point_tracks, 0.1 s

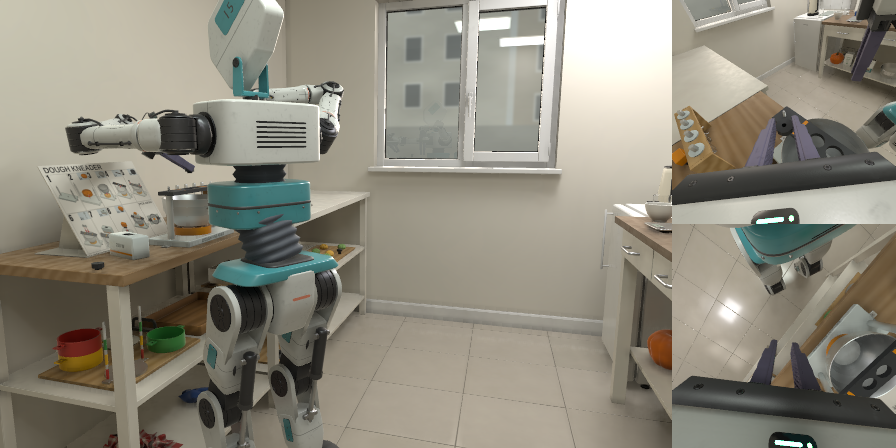R -268 -162 1731, 1 99 16, -98 4 -17, 26. L -526 -203 1815, 70 47 55, 56 12 -82, 29. Base. Camera 1189, 0 -99 -16
0: (254.8, 139.7, 1.711)
1: (262.9, 175.3, 1.735)
2: (249.2, 175.6, 1.727)
10: (157.8, 147.8, 1.750)
11: (189.8, 166.4, 1.795)
12: (185.4, 166.0, 1.836)
base: (0.000, 0.000, 0.000)

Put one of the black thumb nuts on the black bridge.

0: (254.9, 139.8, 1.711)
1: (262.9, 175.4, 1.735)
2: (249.2, 175.7, 1.727)
10: (162.7, 153.2, 1.765)
11: (193.4, 171.0, 1.821)
12: (191.7, 170.7, 1.838)
